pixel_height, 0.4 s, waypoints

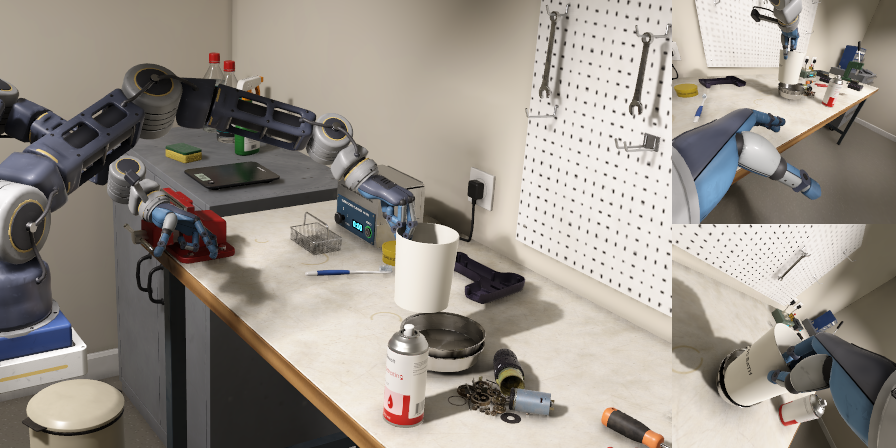R 144 627 1678, 22 97 -14, 84 -26 -47, 0, tips 14 34 104, 20 45 106, 2 43 104, -8 36 47. L -252 702 1748, 16 53 -83, -98 0 -19, 81, tips 13 11 103, 20 -89 104, 5 -90 105, -8 -34 55. Camera 836, 1 34 94, 100 -4 0

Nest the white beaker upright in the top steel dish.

R419253195501500504500t503521490i497487495m502492497r500500500 L185250134500500500500t500500499i500499500m500500500r500500500
